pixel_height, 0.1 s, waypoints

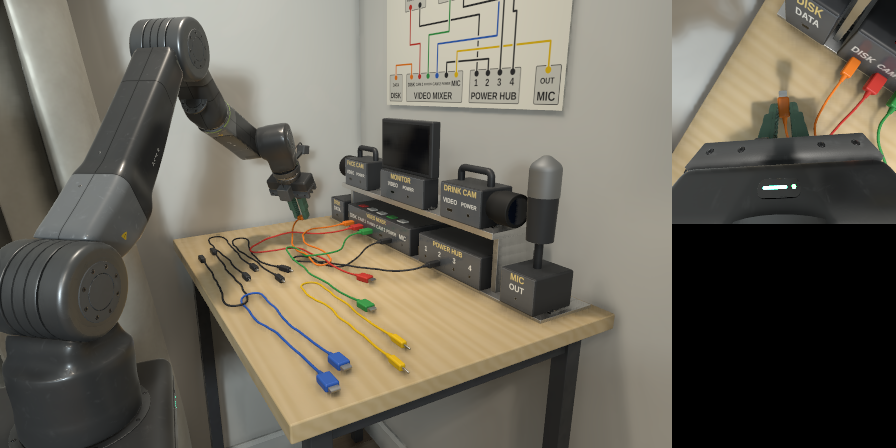R -100 317 1244, 19 89 41, 91 0 -42, 16. Base. Camera 375, -1 27 96, 100 3 0

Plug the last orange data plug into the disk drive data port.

R310208058501545499484 B500500500
